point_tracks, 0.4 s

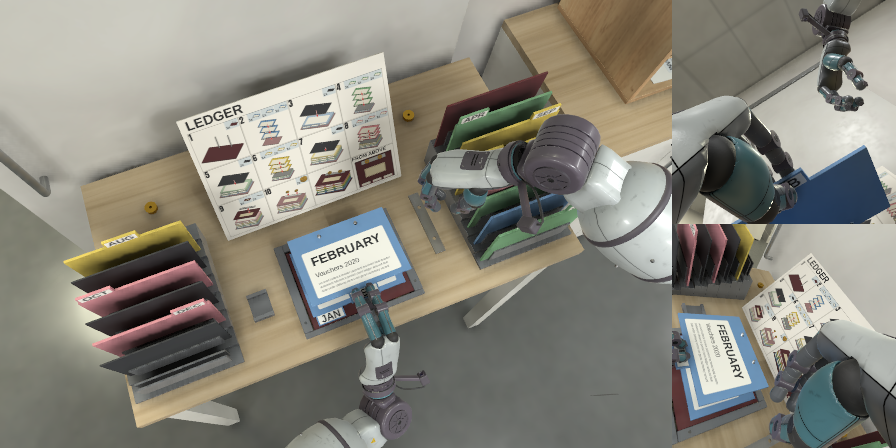R 197 -38 946, 2 38 93, -90 -40 18, 13, tips 21 41 153, 34 75 155, 9 75 154. L 58 138 1040, -31 -91 28, -6 31 95, 0, tips 22 -48 152, 31 -68 154, 3 -67 153. Base. Camera 1114, -1 -38 -93
0: (459.8, 169.5, 0.835)
1: (455.4, 205.2, 0.943)
2: (437.9, 198.0, 0.949)
3: (0.021, 0.041, 0.153)
4: (0.034, 0.075, 0.155)
5: (0.009, 0.075, 0.154)
10: (385.8, 354.6, 1.007)
11: (364.5, 295.0, 1.049)
12: (365.6, 293.1, 1.030)
13: (0.022, -0.048, 0.152)
14: (0.031, -0.068, 0.154)
15: (0.003, -0.067, 0.153)
base: (0.000, 0.000, 0.000)

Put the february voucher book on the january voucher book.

0: (505.9, 161.8, 0.843)
1: (493.6, 197.9, 0.952)
2: (477.9, 187.4, 0.959)
3: (0.021, 0.041, 0.154)
4: (0.033, 0.074, 0.155)
5: (0.009, 0.074, 0.155)
10: (384.9, 356.3, 1.033)
11: (363.6, 298.6, 1.078)
12: (364.5, 296.7, 1.060)
13: (0.024, -0.072, 0.141)
14: (0.029, -0.051, 0.146)
15: (0.006, -0.055, 0.146)
